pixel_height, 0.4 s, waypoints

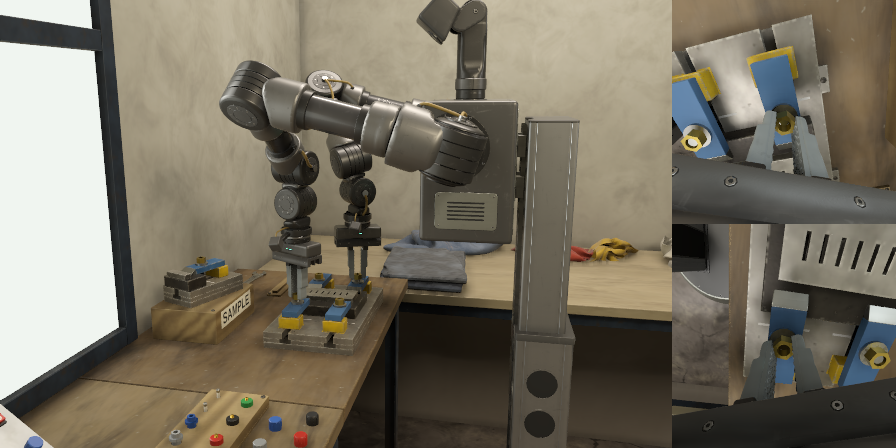R 49 441 1496, -1 100 -1, -99 -1 -13, 18. L -93 441 1347, -1 100 0, -76 -1 65, 18. Base. Camera 542, 0 21 98, 100 1 0

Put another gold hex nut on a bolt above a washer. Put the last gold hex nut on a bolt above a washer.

R357272101500606500482 L297292100499607500482
